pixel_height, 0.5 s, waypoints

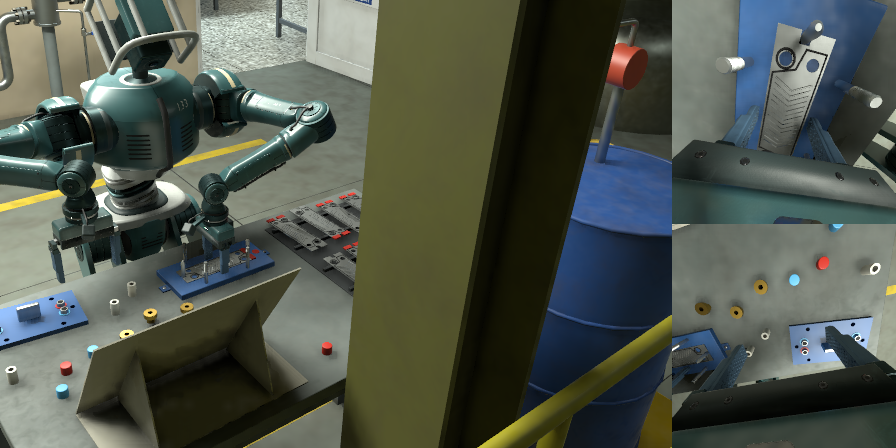R -471 871 1270, 1 100 0, -77 0 -63, 110. L -245 1017 1535, 1 100 1, -63 0 78, 68. Base. Camera 1041, 3 50 87, 100 -6 0

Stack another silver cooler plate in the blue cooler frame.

R088266169 L216242080500502500500 B500500500
